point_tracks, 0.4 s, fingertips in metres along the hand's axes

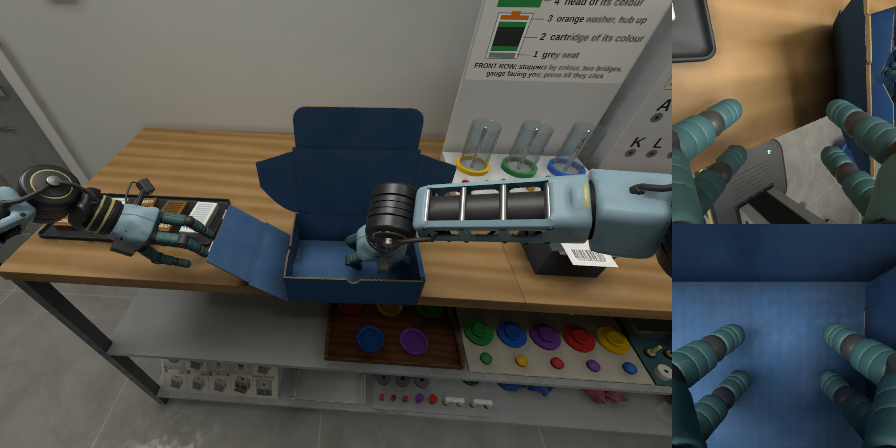R 78 65 630, 1 35 94, 100 2 -2, 50, tips 18 -33 131, 19 33 131, -19 33 130, -19 -33 130. L -260 45 587, 68 39 62, 74 -34 -59, 54, tips 19 35 131, 19 -35 131, -19 -35 131, -19 35 131. Base. Camera 1351, 0 -72 -70
0: (382.0, 237.0, 0.517)
1: (356.6, 255.5, 0.630)
2: (392.0, 256.3, 0.629)
3 thumb: (0.018, -0.033, 0.131)
4 index: (0.019, 0.033, 0.131)
5 middle: (-0.019, 0.033, 0.130)
6 ring: (-0.019, -0.033, 0.130)
10: (123.3, 221.8, 0.513)
11: (204.1, 241.4, 0.565)
12: (185.0, 253.2, 0.609)
13 thumb: (0.019, 0.035, 0.131)
14 index: (0.019, -0.035, 0.131)
15 middle: (-0.019, -0.035, 0.131)
16 ring: (-0.019, 0.035, 0.131)
base: (0.000, 0.000, 0.000)

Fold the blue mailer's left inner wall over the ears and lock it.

0: (381.9, 240.3, 0.522)
1: (357.0, 258.4, 0.635)
2: (391.9, 259.0, 0.634)
5 middle: (-0.019, 0.034, 0.131)
6 ring: (-0.019, -0.033, 0.131)
10: (180.3, 216.6, 0.512)
11: (255.8, 234.7, 0.569)
12: (232.4, 244.9, 0.614)
14 index: (0.019, -0.036, 0.131)
